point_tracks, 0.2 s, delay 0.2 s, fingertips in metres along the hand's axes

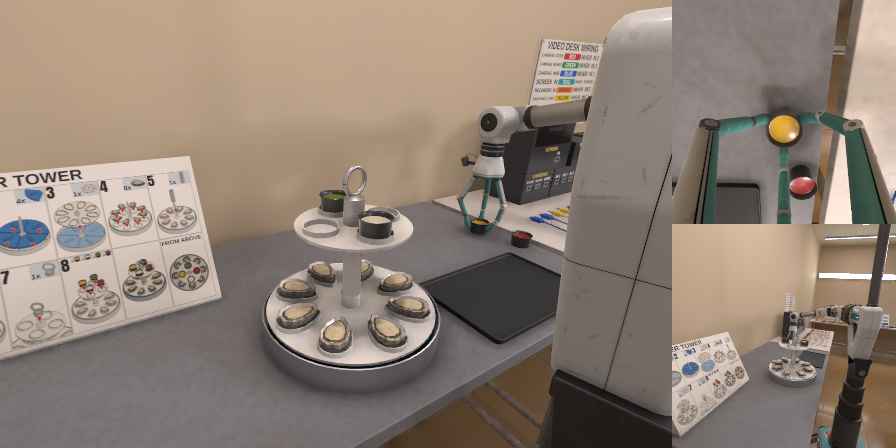R 417 1 1068, -1 92 38, 100 0 4, 46, tips 0 -29 199, 26 15 199, -25 15 199. Base. Camera 1253, 1 -92 -38
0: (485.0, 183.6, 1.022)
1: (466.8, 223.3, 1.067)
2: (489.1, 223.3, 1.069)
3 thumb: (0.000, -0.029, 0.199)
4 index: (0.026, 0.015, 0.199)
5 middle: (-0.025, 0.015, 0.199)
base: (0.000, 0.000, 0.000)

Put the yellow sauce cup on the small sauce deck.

0: (476.9, 162.8, 0.974)
1: (460.8, 205.3, 1.019)
2: (479.0, 205.4, 1.021)
3 thumb: (0.000, -0.024, 0.198)
4 index: (0.019, 0.010, 0.197)
5 middle: (-0.019, 0.011, 0.197)
